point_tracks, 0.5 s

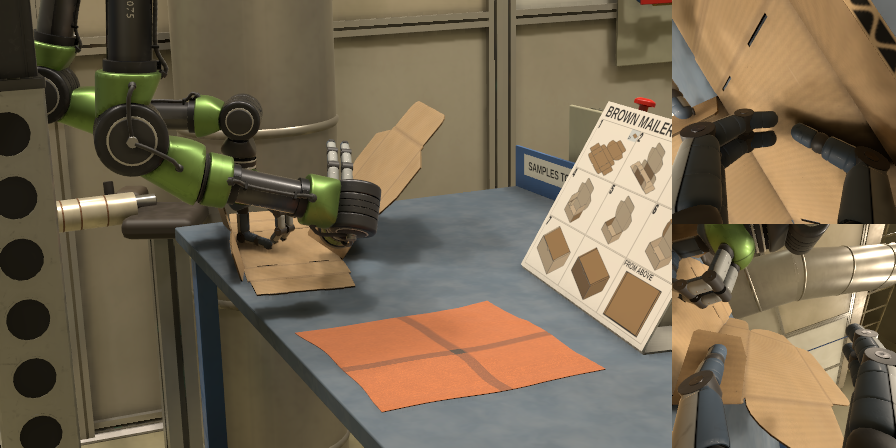R -8 -61 1885, -11 -45 88, 16 -89 -44, 126, tips 0 -75 146, 12 74 146, -12 74 147. L -107 37 1995, 48 87 -10, -66 43 61, 13, tips 0 16 130, 12 -14 130, -12 -14 131. Base. Camera 536, -4 -97 -25
0: (338.4, 218.9, 1.779)
1: (323.7, 225.1, 1.917)
2: (337.3, 147.0, 1.854)
3: (0.000, -0.075, 0.146)
4: (0.012, 0.074, 0.146)
5: (-0.012, 0.074, 0.147)
10: (243.2, 185.3, 2.007)
11: (268.9, 247.8, 2.005)
12: (280.6, 240.0, 1.985)
13: (0.000, 0.016, 0.130)
14: (0.012, -0.014, 0.130)
15: (-0.012, -0.014, 0.131)
base: (0.000, 0.000, 0.000)

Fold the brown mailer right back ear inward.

0: (340.8, 218.7, 1.793)
1: (326.1, 224.8, 1.931)
2: (339.8, 147.3, 1.867)
3: (0.000, -0.074, 0.146)
4: (0.012, 0.073, 0.147)
10: (243.1, 188.0, 2.008)
11: (267.5, 251.3, 2.008)
12: (281.8, 241.7, 1.983)
13: (0.000, 0.023, 0.134)
14: (0.012, -0.015, 0.130)
15: (-0.012, -0.015, 0.131)
